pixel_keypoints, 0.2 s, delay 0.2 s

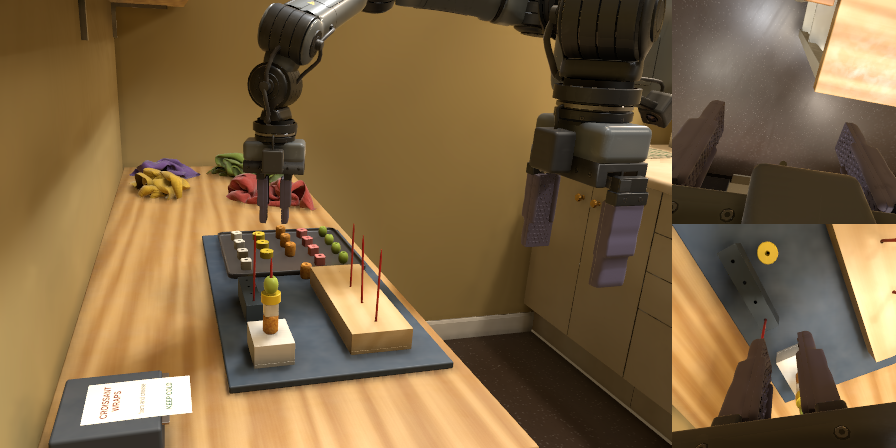R -102 -16 965, -4 95 30, 100 4 2, 24. L 218 26 547, -4 95 30, -27 -30 92, 94. Base. Camera 471, 4 -95 -30

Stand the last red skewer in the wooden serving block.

R417379476404489478430490478 L752347500695511500773574500 B500500500
